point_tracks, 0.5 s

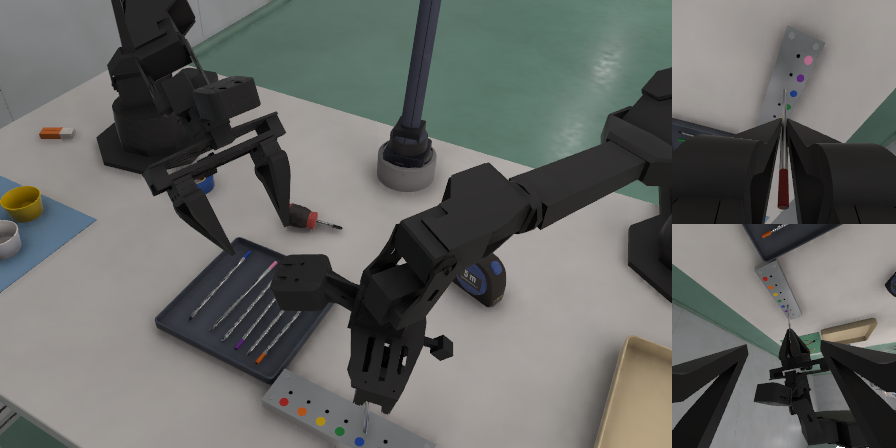R -83 6 632, 46 89 7, 77 -43 47, 66. L 31 162 616, -20 71 68, -22 64 -73, 4. Camera 637, 0 -75 -66
0: (201.4, 126.1, 0.624)
1: (220.3, 247.6, 0.612)
2: (288.6, 211.5, 0.653)
10: (396.9, 310.8, 0.534)
11: (363.1, 392.4, 0.607)
12: (367.6, 372.4, 0.625)

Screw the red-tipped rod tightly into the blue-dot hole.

0: (201.4, 126.0, 0.624)
1: (220.4, 247.5, 0.612)
2: (288.5, 211.5, 0.652)
10: (396.1, 319.7, 0.546)
11: (371.8, 410.6, 0.609)
12: (363.3, 378.6, 0.636)
